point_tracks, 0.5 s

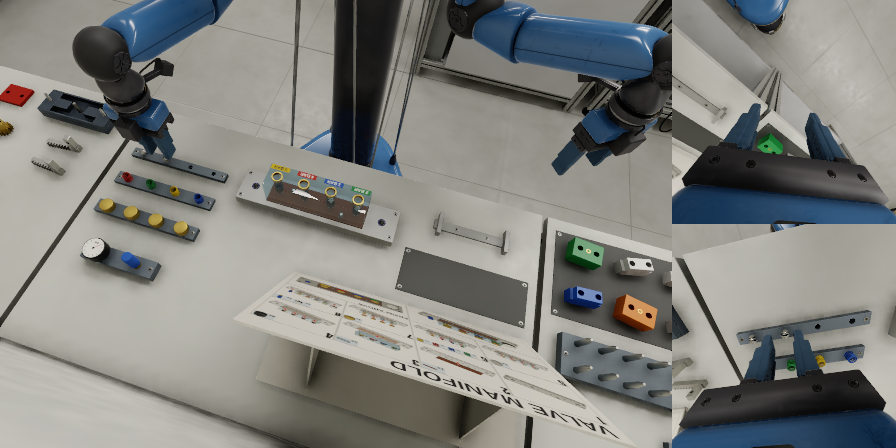R -350 -151 767, -3 44 90, 95 28 -10, 28. L 442 -115 705, -3 44 90, 95 -25 16, 64. Base. Camera 1534, 3 -44 -90
0: (132.7, 103.8, 0.660)
1: (148.0, 143.9, 0.770)
2: (170.0, 150.2, 0.765)
10: (623.2, 114.6, 0.598)
11: (596.4, 154.8, 0.712)
12: (557.2, 165.2, 0.699)
base: (0.000, 0.000, 0.000)

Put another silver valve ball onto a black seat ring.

0: (137.3, 110.8, 0.674)
1: (151.7, 149.2, 0.784)
2: (173.3, 155.5, 0.779)
10: (623.1, 114.5, 0.598)
11: (596.3, 154.8, 0.712)
12: (557.2, 165.2, 0.699)
